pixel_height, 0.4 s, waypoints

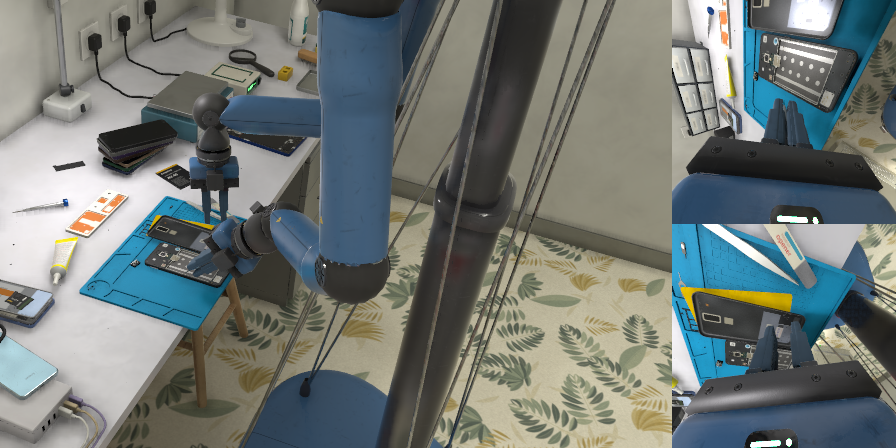R -127 931 1260, 8 99 -14, 98 -5 18, 22. L -140 939 1104, -67 71 22, 67 71 -21, 7. Base. Camera 989, 8 59 80, 99 -13 0

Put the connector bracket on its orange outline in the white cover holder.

R204225048507408515500 L197265050500501500494 B500500500
